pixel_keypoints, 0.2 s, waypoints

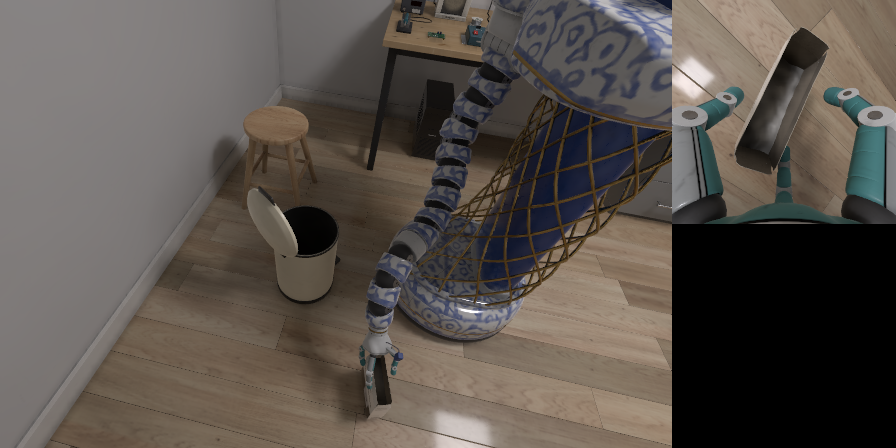R 126 473 1026, -2 96 27, -99 1 -11, 99, tips 0 -58 147, 50 29 147, -50 29 147. Camera 1249, 8 -66 -75

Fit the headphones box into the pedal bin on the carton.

R539683510554729508521733510t500506500i496498500m503498500
